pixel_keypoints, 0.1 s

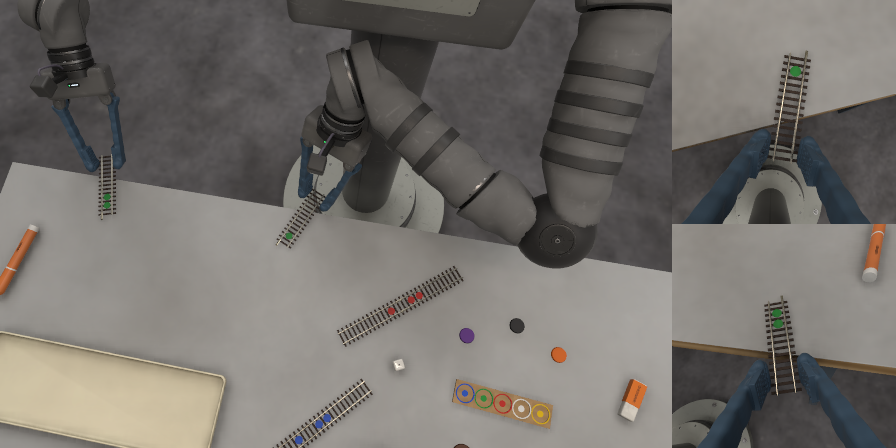R -410 -113 891, 8 86 50, -99 12 -4, 29. L -33 -51 878, -24 60 76, -84 -52 15, 29. Camera 838, 1 -28 -96

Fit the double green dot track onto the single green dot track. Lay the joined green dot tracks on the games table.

R238306467273406470261409470 L499386465476453468485464472
